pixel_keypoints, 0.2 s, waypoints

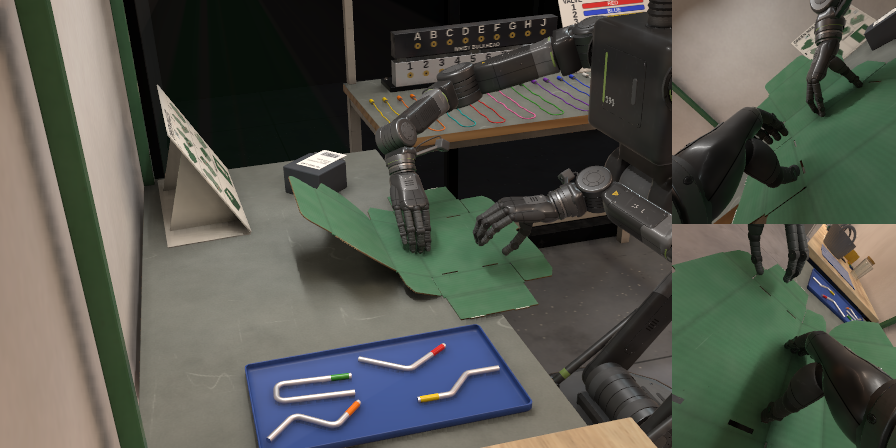R 179 24 1703, 7 90 42, 18 41 -90, 96, tips 15 -12 123, 21 105 124, 4 106 125, -13 107 121, -28 104 102. L 317 37 1558, -48 79 39, 88 43 21, 50, tips 15 -14 124, 21 -79 126, 4 -80 126, -13 -80 121, -27 -82 109. Base. Camera 1646, -6 -90 -44

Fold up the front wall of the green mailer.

R579442501573503499586534503t500501500i501500500m500500500r499498500l500500500 L689454500671538500640514500t500500500i500501500m500500500r500500500l500499500 B500500500
